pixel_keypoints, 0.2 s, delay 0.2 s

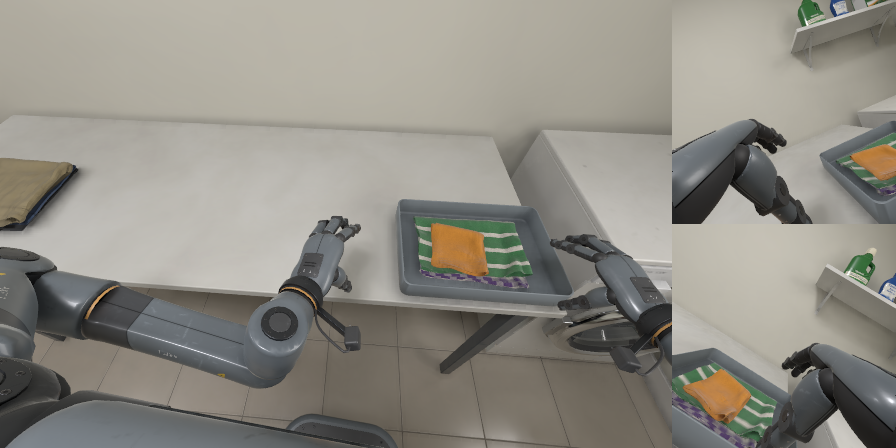R 421 92 538, -12 11 99, 5 -99 11, 96, tips 17 -10 123, 29 104 124, 6 104 125, -18 104 121. L 22 61 544, 39 12 91, -6 99 -10, 95, tips 17 9 123, 29 -102 125, 6 -103 125, -18 -103 121. Base. Head 9 52. Camera 1466, 0 -62 -78

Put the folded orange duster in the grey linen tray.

R809586487733622491731531489t500497499i500502499m500504500r500503500 L462546494491596496496498498t500503499i500496499m500497500r500496500 B500500500
